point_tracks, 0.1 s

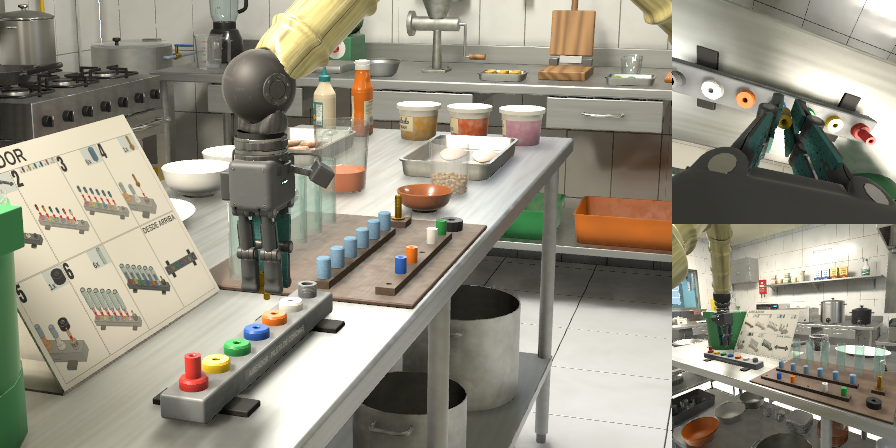R -85 62 1368, 2 97 25, -33 24 -91, 13. Base. Camera 1388, -1 -97 -24
0: (261.6, 177.6, 1.339)
1: (270.4, 270.0, 1.383)
2: (259.8, 277.7, 1.353)
base: (0.000, 0.000, 0.000)

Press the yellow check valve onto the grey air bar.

0: (238.2, 186.4, 1.297)
1: (245.1, 283.1, 1.335)
2: (238.0, 288.0, 1.317)
